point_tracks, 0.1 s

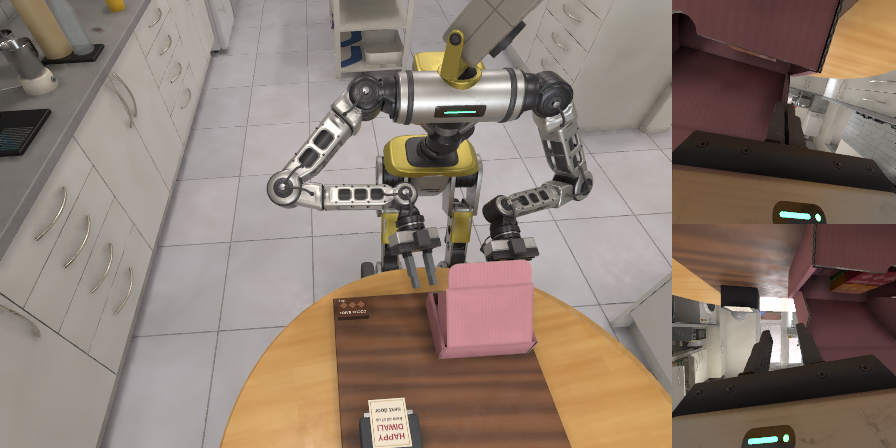R 204 133 905, 19 96 -21, 94 -11 34, 34. L 437 154 918, 10 91 -39, 99 -8 7, 2. Base. Camera 1702, -3 -63 -78
0: (411.1, 230.7, 0.931)
1: (412.8, 282.4, 0.896)
2: (432.9, 278.7, 0.915)
10: (506.8, 241.0, 0.965)
11: (525.4, 288.1, 0.919)
12: (516.3, 289.0, 0.917)
base: (0.000, 0.000, 0.000)

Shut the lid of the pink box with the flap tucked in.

0: (409.9, 229.9, 0.906)
1: (413.7, 283.3, 0.878)
2: (431.9, 278.3, 0.904)
10: (506.5, 240.9, 0.965)
11: (525.3, 288.0, 0.919)
12: (515.6, 289.0, 0.917)
